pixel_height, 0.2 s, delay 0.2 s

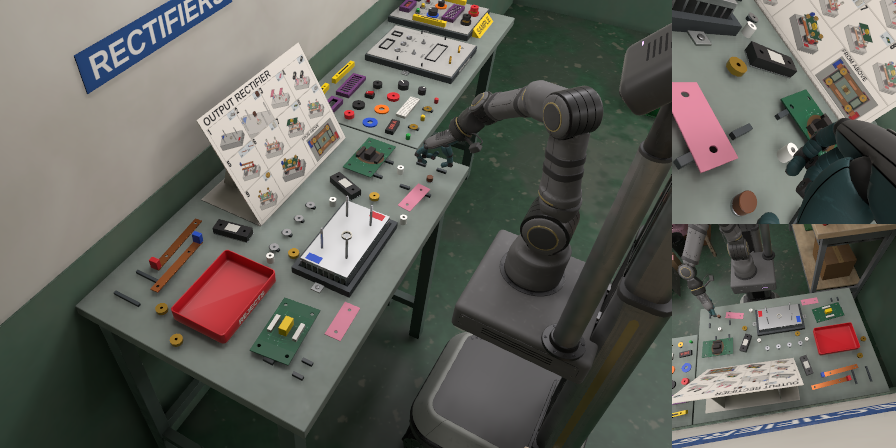R 258 979 1193, 0 100 -1, -97 0 26, 22, tips 14 15 91, 14 63 91, 5 37 63. Base. Camera 1032, 0 71 71, 100 0 0

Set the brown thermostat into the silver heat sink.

R432169035501498500496t500503500i500497500m500500499 B500500500
